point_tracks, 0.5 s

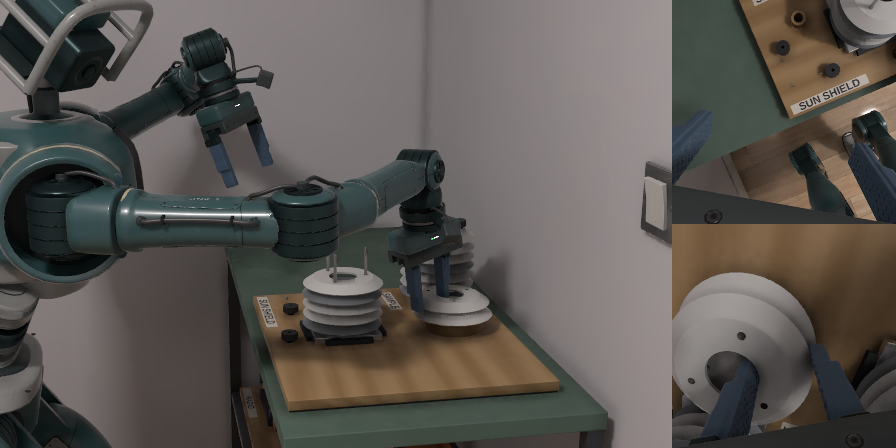R 146 115 1581, 11 94 33, -80 28 -53, 43. L -147 -92 1708, 34 92 20, -42 34 -84, 110. Base. Camera 582, 0 -97 -25
0: (422.7, 224.8, 1.542)
1: (443.9, 290.8, 1.598)
2: (413.8, 303.7, 1.564)
10: (221.9, 100.4, 1.684)
11: (227.7, 179.6, 1.653)
12: (266.1, 157.1, 1.763)
base: (0.000, 0.000, 0.000)

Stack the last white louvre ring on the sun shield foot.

0: (423.2, 203.1, 1.533)
1: (441.0, 271.7, 1.585)
2: (418.0, 281.3, 1.560)
10: (221.8, 100.3, 1.684)
11: (227.5, 179.6, 1.653)
12: (266.0, 157.0, 1.763)
